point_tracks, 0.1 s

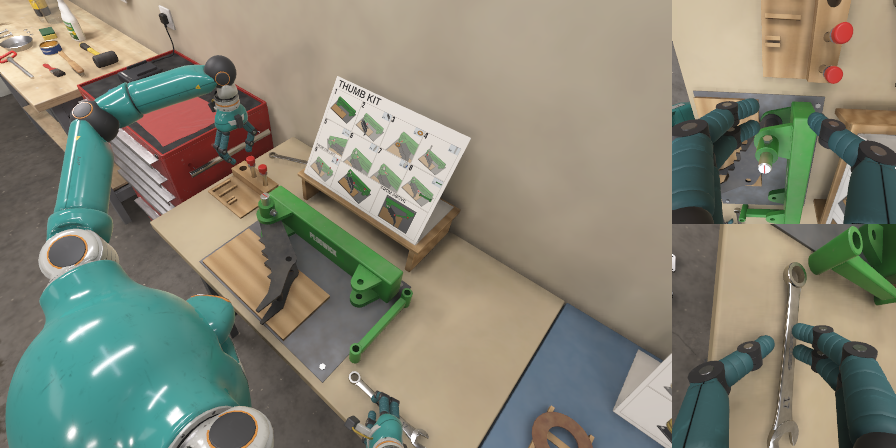R 87 399 812, -3 -3 100, 47 -88 -1, 16, tips 0 -18 146, 12 16 147, -12 16 147. L -271 -200 1056, -1 66 75, 69 -54 48, 45, tips 0 32 145, 12 -31 147, -12 -31 147. Base. Camera 900, 0 -66 -75
0: (384.3, 442.3, 0.692)
1: (371.4, 415.8, 0.812)
2: (379.3, 400.9, 0.811)
3: (0.000, -0.018, 0.146)
4: (0.012, 0.016, 0.147)
5: (-0.012, 0.016, 0.147)
10: (229.5, 114.0, 0.966)
11: (247.6, 146.3, 1.072)
12: (228.7, 156.9, 1.041)
13: (0.000, 0.032, 0.145)
14: (0.012, -0.031, 0.147)
15: (-0.012, -0.031, 0.147)
base: (0.000, 0.000, 0.000)

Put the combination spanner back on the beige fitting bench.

0: (386.3, 444.0, 0.685)
1: (370.7, 420.3, 0.804)
2: (380.5, 401.8, 0.805)
3: (0.000, -0.026, 0.148)
5: (-0.012, 0.016, 0.146)
10: (229.5, 113.9, 0.966)
11: (247.6, 146.2, 1.072)
12: (228.6, 156.9, 1.040)
